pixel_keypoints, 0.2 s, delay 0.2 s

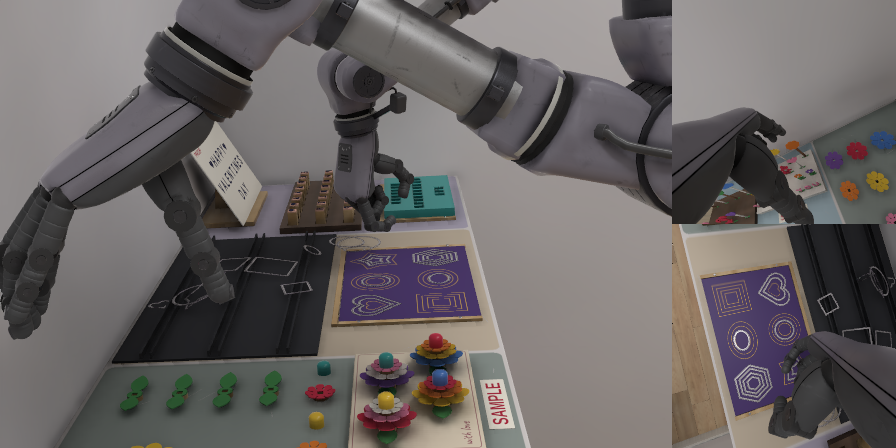R 95 -21 1453, 64 53 56, -51 84 -20, 18, tips 15 23 108, 23 70 109, 5 44 74, -11 40 66, -27 37 60. L -134 45 616, 7 95 30, 99 -10 10, 96, tips 15 12 123, 26 -105 124, 5 -106 125, -16 -106 122, -40 -102 103. Base. Camera 500, -7 -95 -30

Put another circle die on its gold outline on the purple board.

R484405520550459502529486518t500500500i500500500m500500499r500500499l500500499 L264325500 B500500500
